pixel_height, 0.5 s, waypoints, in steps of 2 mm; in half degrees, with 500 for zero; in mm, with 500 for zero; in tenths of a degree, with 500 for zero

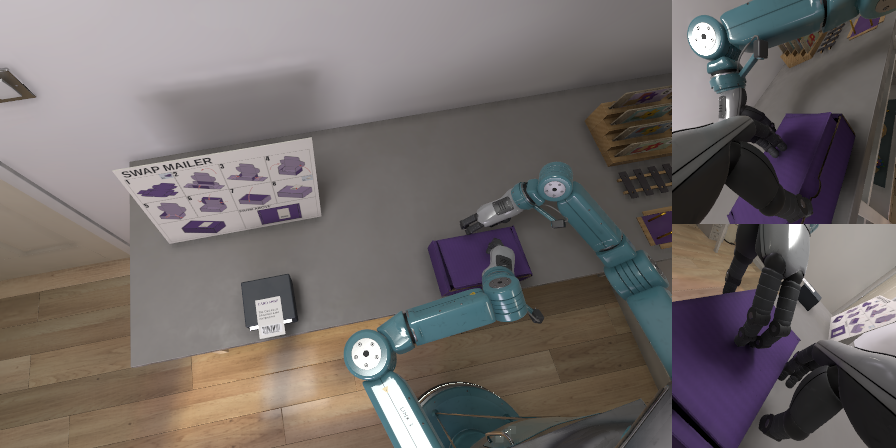R 381 952 363, -1 100 5, -97 0 -25, 50, tips 15 14 124, 22 79 125, 4 79 125. L 379 926 241, 3 100 6, -35 7 -93, 70, tips 15 -7 125, 21 -91 125, 3 -93 125. Base. Camera 1812, 0 93 36, 100 0 0

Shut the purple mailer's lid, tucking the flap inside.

R479226431500500500501t500501500i499501500m500500500 L492281439488501505499t501502499i500502500m501503500 B500499500
